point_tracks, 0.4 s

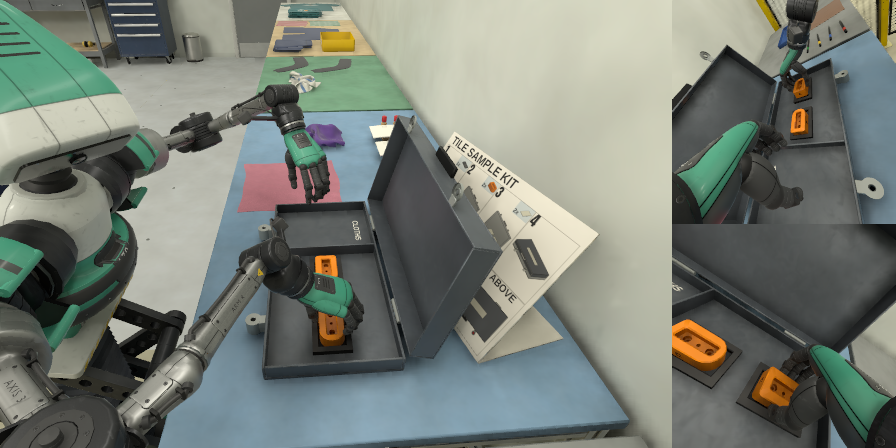R -8 176 758, -1 72 69, 99 -6 8, 42, tips 15 17 124, 22 74 125, 4 74 125, -13 74 122, -27 70 109. L -79 -78 935, 0 82 57, -56 -48 68, 64, tips 15 -7 125, 21 -86 126, 4 -86 125, -12 -87 122, -28 -89 109. Base. Camera 627, 0 -81 -58
0: (330.9, 275.5, 0.675)
1: (314.5, 316.3, 0.755)
2: (346.8, 313.6, 0.760)
3: (0.015, 0.017, 0.124)
4: (0.022, 0.074, 0.125)
5: (0.004, 0.074, 0.125)
6: (-0.013, 0.074, 0.122)
7: (-0.027, 0.070, 0.109)
10: (299.0, 142.5, 0.866)
11: (292.8, 182.6, 0.963)
12: (310.6, 197.6, 0.906)
13: (0.015, -0.007, 0.125)
14: (0.021, -0.086, 0.126)
15: (0.004, -0.086, 0.125)
16: (-0.012, -0.087, 0.122)
17: (-0.028, -0.089, 0.109)
base: (0.000, 0.000, 0.000)

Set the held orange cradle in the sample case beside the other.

0: (330.3, 272.2, 0.695)
1: (318.9, 318.3, 0.765)
2: (343.0, 316.2, 0.769)
3: (0.016, 0.037, 0.120)
4: (0.021, 0.063, 0.122)
5: (0.005, 0.068, 0.123)
6: (-0.012, 0.072, 0.122)
7: (-0.027, 0.069, 0.109)
10: (299.1, 142.6, 0.866)
11: (292.9, 182.7, 0.964)
12: (310.6, 197.8, 0.906)
15: (0.004, -0.087, 0.126)
